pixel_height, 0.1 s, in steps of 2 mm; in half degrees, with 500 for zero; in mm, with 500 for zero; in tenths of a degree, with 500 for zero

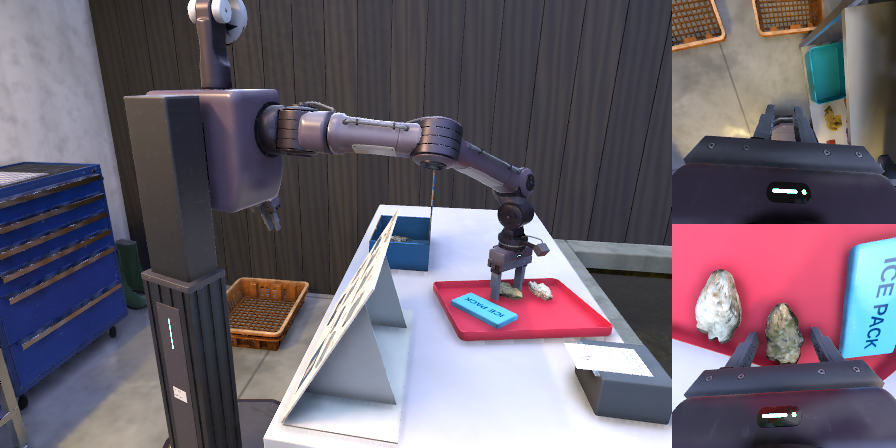R 433 523 1013, 0 100 0, -86 0 -50, 76. L -239 513 1529, 27 95 14, 85 -17 -50, 26. Base. Camera 1342, -1 31 95, 100 2 0

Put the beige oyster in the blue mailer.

R505289410500500500460 L273226415500500500500 B500500500
